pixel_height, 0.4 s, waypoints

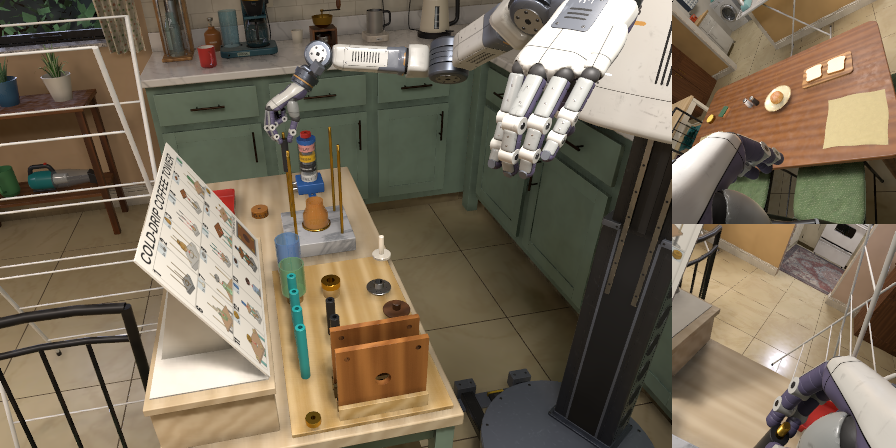R -158 497 1240, 0 97 -24, -98 -4 -17, 9, tips 14 34 124, 24 58 125, 5 59 125, -10 43 56, -22 41 51. L 192 211 486, 0 100 0, 76 0 65, 96, tips 15 12 123, 21 -106 124, 4 -106 125, -13 -107 122, -28 -104 102. Base. Camera 773, -3 52 85, 100 5 0

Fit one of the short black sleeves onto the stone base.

R286165198496500500491t501519493i498491497m500489495r500500500l501499501 L535140562 B500500500
